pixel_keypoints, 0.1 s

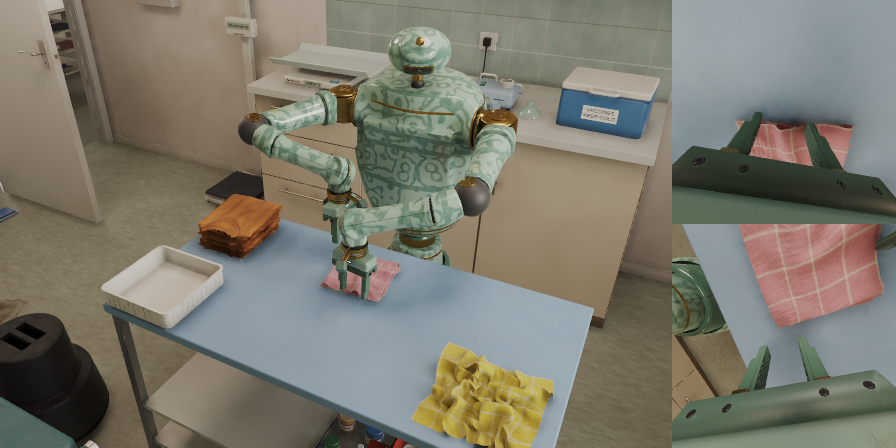R 12 33 1720, 2 85 52, -49 47 -74, 40. L 48 176 1573, 1 85 53, -79 -32 52, 60. Base. Camera 1001, -2 -85 -52

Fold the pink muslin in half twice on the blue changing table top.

R502462500 L517544502505591502529607502
